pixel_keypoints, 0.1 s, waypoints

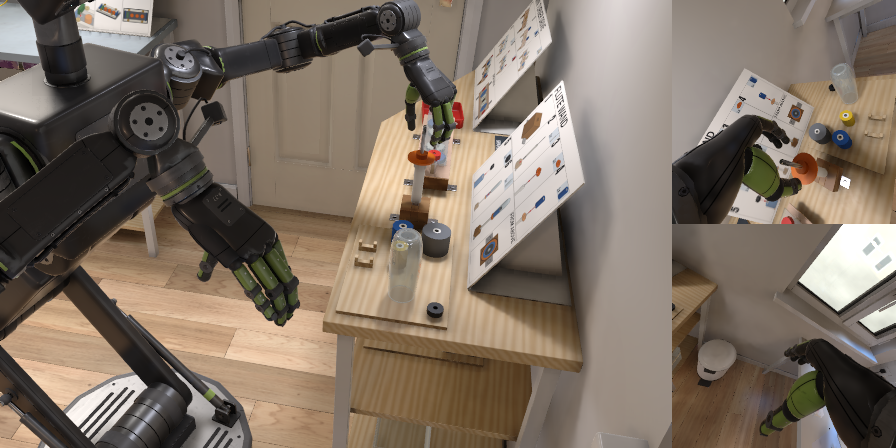R -105 75 771, -3 81 59, 91 27 -32, 96, tips 15 -12 123, 21 106 124, 4 106 125, -13 107 122, -28 104 102. L 175 -181 1286, 1 79 61, -63 -47 61, 54, tips 14 -10 124, 24 -78 126, 6 -79 125, -10 -41 61, -22 -40 56. Base. Camera 1623, 3 -81 -59

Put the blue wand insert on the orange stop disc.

R404469499369573499454617499 L592266481573343480601361485t500497500i500498500m500499500r500500501l500500502 B500500500
